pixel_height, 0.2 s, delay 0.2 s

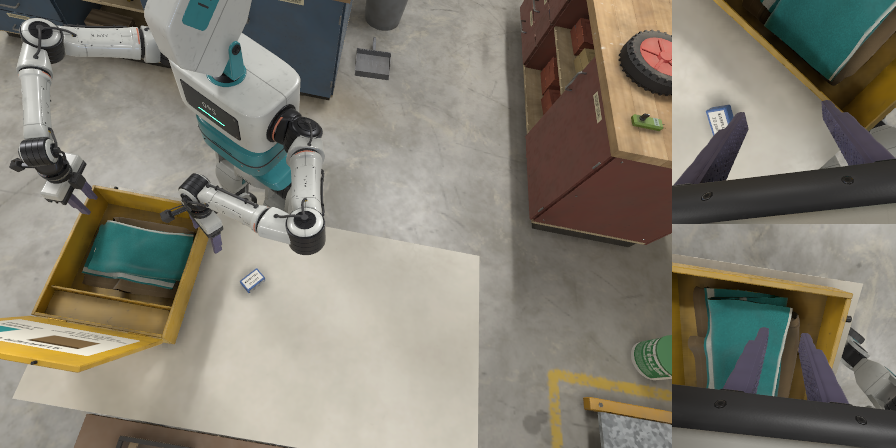R -601 1127 547, 0 100 0, 16 0 99, 38. L -257 1153 469, -5 100 -6, -66 1 76, 92. Base. Camera 1330, 10 90 41, 99 -11 0

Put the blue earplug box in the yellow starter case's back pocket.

R087202203 L213240169498472502500 B500500500
